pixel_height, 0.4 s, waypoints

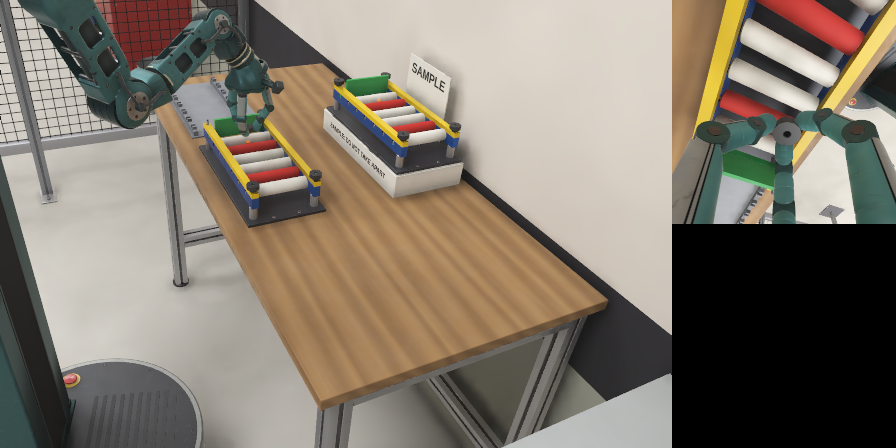R -159 626 1267, 1 100 -1, -92 0 -38, 22, tips 0 -17 152, 20 11 152, -16 9 152. Base. Camera 756, 4 57 82, 100 -7 0

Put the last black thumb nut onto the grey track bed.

R217109127500453500485t500510496i486492493m514495493 B500500500
